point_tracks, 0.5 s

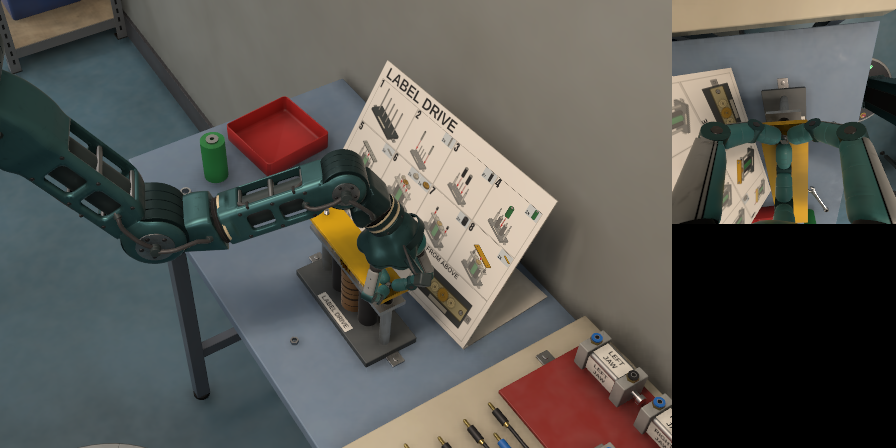R 80 100 1421, 0 68 73, -100 -5 4, 10, tips 0 -13 136, 12 7 136, -11 7 136. Base. Camera 1263, 1 -68 -74
0: (390.6, 235.6, 1.333)
1: (396.8, 288.3, 1.420)
2: (377.5, 287.3, 1.421)
3: (0.000, -0.013, 0.136)
4: (0.012, 0.007, 0.136)
5: (-0.011, 0.007, 0.136)
base: (0.000, 0.000, 0.000)

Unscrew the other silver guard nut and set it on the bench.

0: (391.0, 229.6, 1.323)
1: (399.5, 283.2, 1.410)
2: (375.2, 282.0, 1.412)
3: (0.000, -0.016, 0.136)
4: (0.015, 0.008, 0.136)
5: (-0.014, 0.008, 0.136)
